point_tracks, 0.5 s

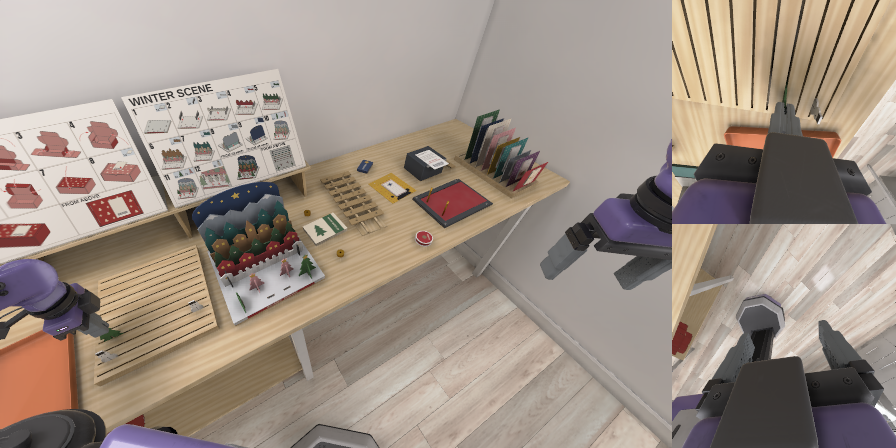R 372 71 397, 0 67 74, 99 12 -11, 94. L -549 243 625, -1 68 73, 49 64 -59, 2. Base. Camera 701, 0 -68 -74
0: (660.4, 214.8, 0.308)
1: (546.0, 266.2, 0.403)
2: (630.4, 276.9, 0.391)
10: (59.6, 304.2, 0.537)
11: (97.9, 332.2, 0.618)
12: (98.3, 323.8, 0.632)
base: (0.000, 0.000, 0.000)

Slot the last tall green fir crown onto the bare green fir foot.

0: (660.3, 214.8, 0.308)
1: (546.0, 266.1, 0.403)
2: (630.4, 276.9, 0.391)
10: (45.9, 293.9, 0.507)
11: (88.0, 324.3, 0.590)
12: (88.5, 316.5, 0.601)
